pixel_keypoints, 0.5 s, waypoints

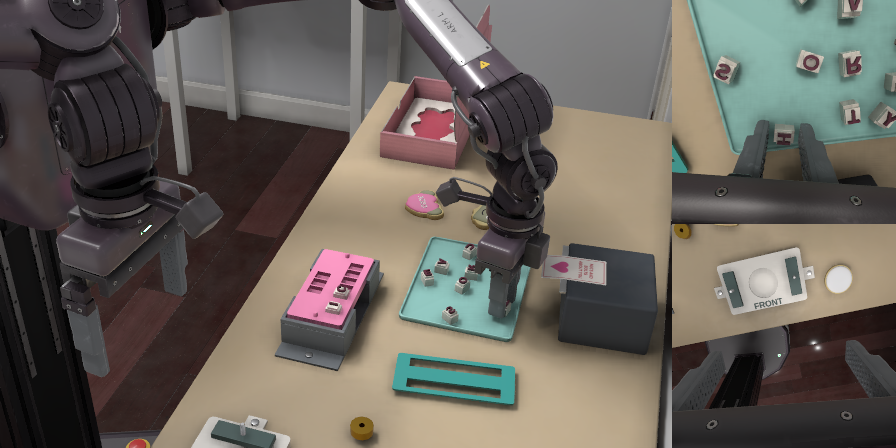R -179 86 827, 0 82 57, -43 52 -74, 110. L 219 100 1205, 0 82 57, 52 -49 70, 27. Base. Camera 795, 0 -82 -57

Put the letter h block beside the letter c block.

R284476500 L674495497668601490661613505 B500500500
